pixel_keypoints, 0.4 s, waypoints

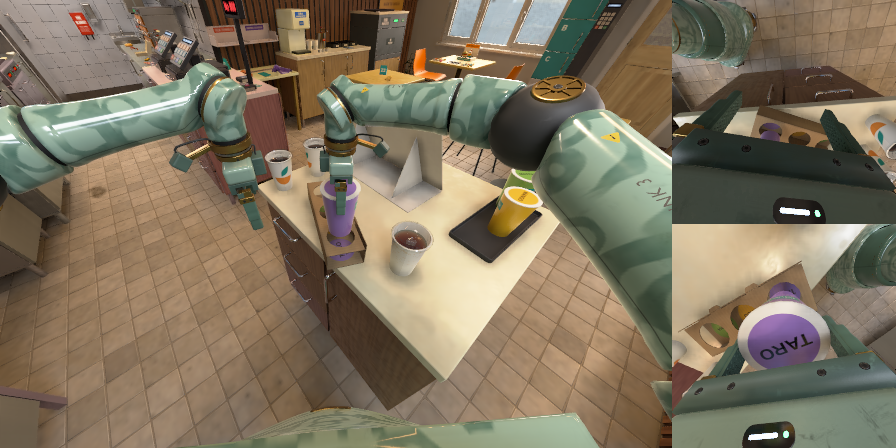R 11 -71 557, 0 69 72, 1 72 -69, 98. L -179 -41 487, 1 70 71, -36 -66 66, 110. Base. Camera 564, 0 -70 -71

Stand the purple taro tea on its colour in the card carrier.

R505412546504453532505496547 L399395499 B500500500
